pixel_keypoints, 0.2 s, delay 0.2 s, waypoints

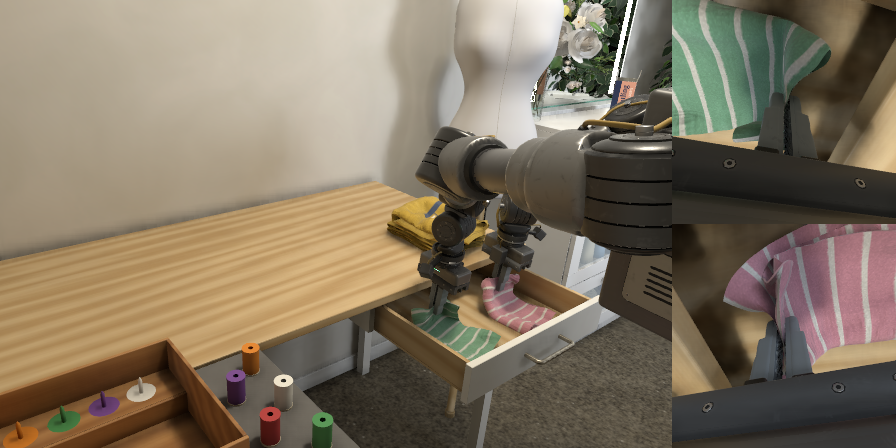R 396 148 1378, -10 88 46, 60 42 -68, 5. L 224 187 1263, -10 88 46, -59 -42 68, 4. Base. Camera 1392, 4 -92 -39

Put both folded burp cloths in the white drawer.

R671535505655593506665602502 L607566505592627506603638502 B500500501
